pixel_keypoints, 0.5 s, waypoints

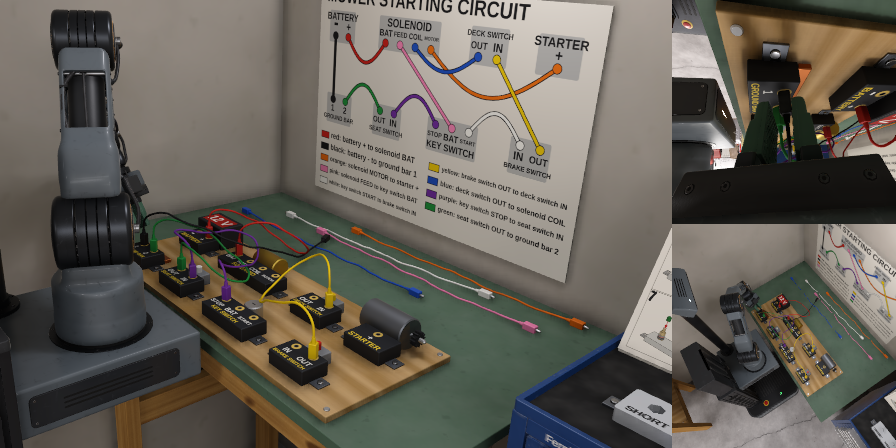R -417 0 1435, 39 92 10, 48 -29 83, 18. Base. Camera 1448, 4 -94 -35

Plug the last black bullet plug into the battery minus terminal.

R305351482309442488327435489
